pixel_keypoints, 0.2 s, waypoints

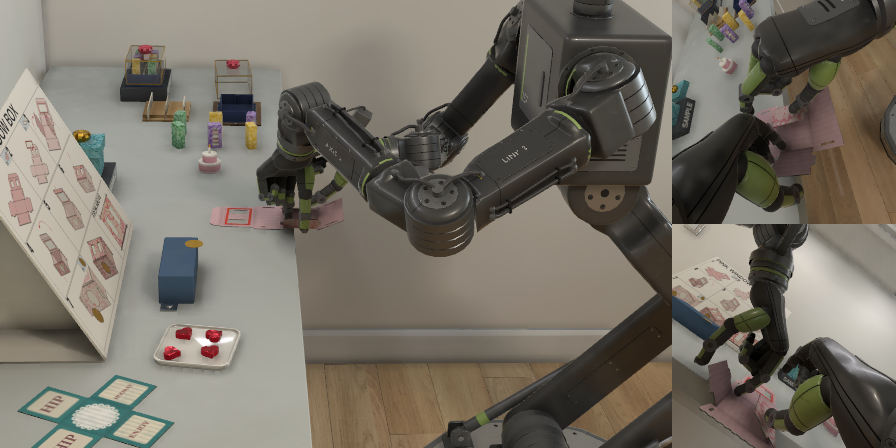R -62 -62 1866, -77 63 7, -59 -66 -47, 34, tips 14 13 125, 15 81 125, 6 44 74, -10 40 66, -22 39 60. L -65 -6 1809, 4 97 23, 40 19 -90, 33, tips 15 -14 124, 15 -80 126, 6 -44 74, -10 -41 66, -21 -40 59. Base. Camera 1576, 4 -91 -41

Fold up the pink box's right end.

R517382500473468501451432499t500500500i500500500m500500500r500500500l500500501 L455386501466500499452490502t499500500i500496500m500501499r500500499l499500500 B500500500
